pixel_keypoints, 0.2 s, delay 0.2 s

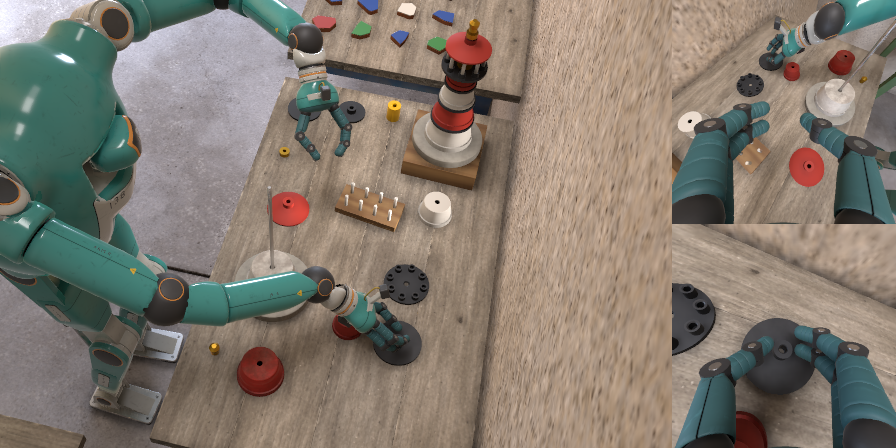R 129 228 1640, 72 47 52, 12 64 -76, 23, tips 0 -20 145, 12 20 147, -12 20 147. L -17 -153 1656, 19 98 10, -96 21 -20, 33, tips 0 27 145, 12 -24 146, -12 -24 146. Base. Camera 1504, 4 -58 -82

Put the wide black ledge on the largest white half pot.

R521630508559656506561674509t500502500i500498500m500498500 L480306500478394500504386500t500501501i500497501m500497501 B500500500
